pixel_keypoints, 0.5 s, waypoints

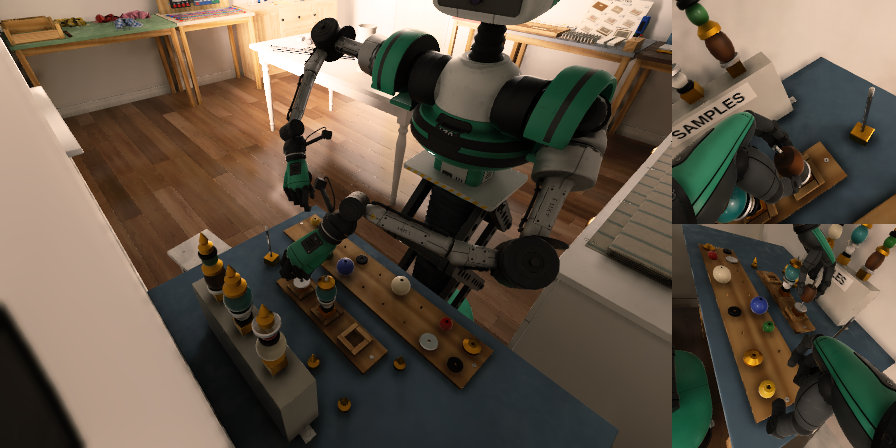R -73 -57 1019, 25 77 59, -8 62 -78, 29, tips 16 16 107, 16 78 107, 6 43 74, -10 40 66, -21 39 60. L -86 104 807, -14 58 80, 84 -36 41, 34, tips 15 -19 124, 24 -68 125, 7 -67 126, -10 -43 56, -22 -42 51. Base. Camera 702, 1 -76 -66

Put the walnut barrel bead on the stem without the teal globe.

R462418500476464496474476503t500500500i500500500m500500500r500500500l500500500 L467536522475566521452582518t500502500i500497500m500497500r500500500l501501500 B500500500
